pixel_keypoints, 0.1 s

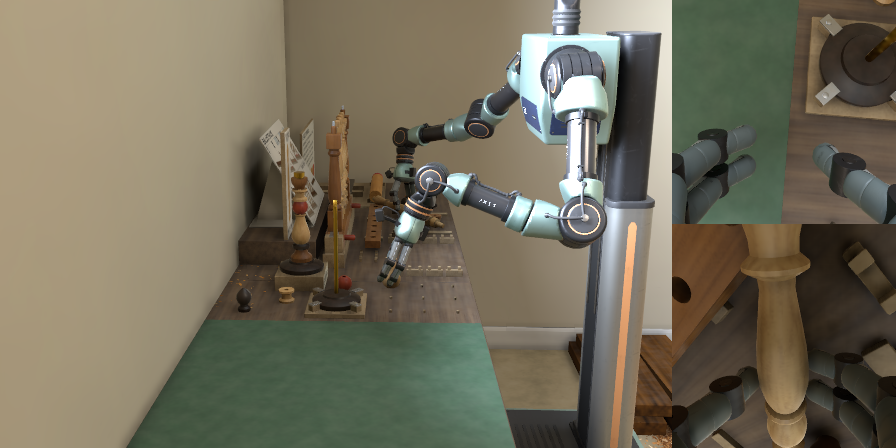R 224 -56 2638, -5 100 -6, 70 8 71, 30, tips 0 -25 146, 12 23 147, -12 22 147. L 112 109 1734, -40 88 26, 4 -27 96, 39, tips 0 29 145, 12 -27 147, -12 -27 147. Base. Camera 681, -1 -96 -26

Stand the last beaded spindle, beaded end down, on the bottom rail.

R567421500561473502569475499t500500500i500498500m500495500 L572501500549564502550579498t500499500i500500500m500500500 B500500500
